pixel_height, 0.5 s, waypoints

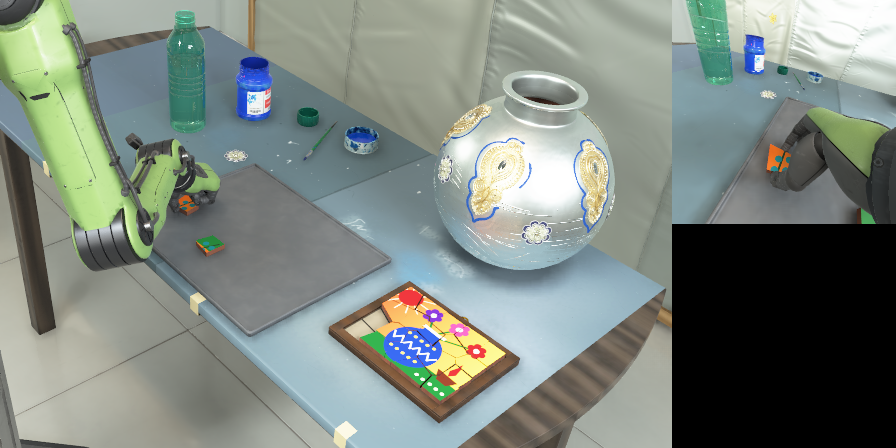R -217 910 1324, -25 93 28, 72 -1 69, 20, tips 15 22 125, 15 72 126, 6 43 74, -9 40 66. Base. Camera 932, 5 58 81, 100 -8 0

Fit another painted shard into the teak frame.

R186201022500500500484t501512498i501488498m500500495r499500495 B500500500
